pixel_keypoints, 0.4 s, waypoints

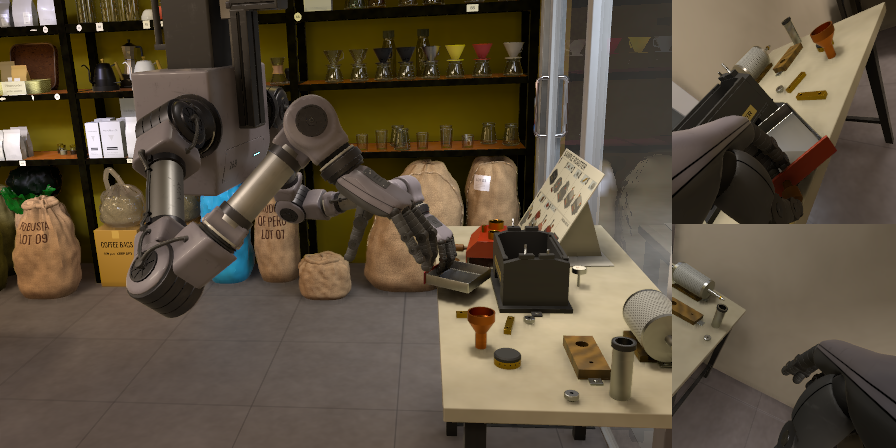R 78 46 976, 5 96 27, 96 3 -28, 96, tips 15 -12 123, 26 105 124, 5 106 125, -16 106 122, -40 102 103. L 260 114 1766, 5 96 27, -74 -15 66, 23, tips 15 -28 124, 22 -66 125, 5 -66 125, -12 -64 121, -31 -61 109. Base. Camera 662, -5 -96 -27

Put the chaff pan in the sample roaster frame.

R550426499t500500500i500500500r500500500 L599509485594575479604575492t505457478i498525490m500513495r501507497l500502499 B500500500
